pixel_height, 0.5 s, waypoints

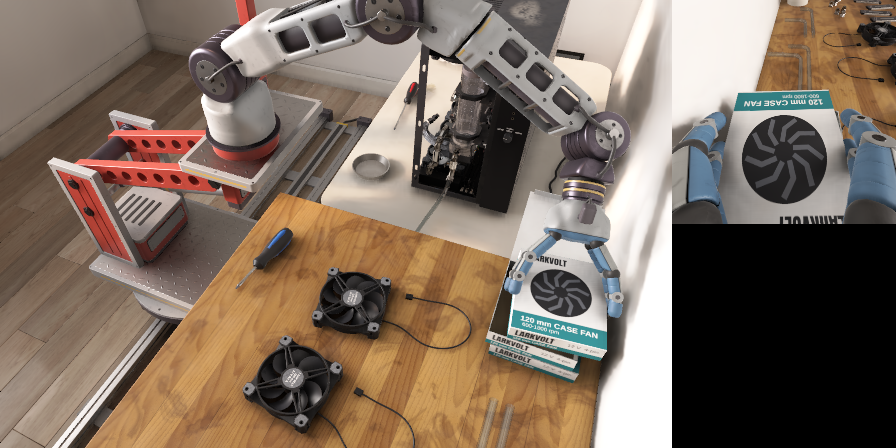R 315 679 474, -25 63 -73, -95 -1 32, 125, tips 18 -71 146, 18 70 147, -18 75 145, -18 -75 145. Base. Camera 794, -4 72 69, 100 5 0

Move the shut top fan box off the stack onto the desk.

R545281138500500500501t500500500i500500500m500488504r500513504 B500500500
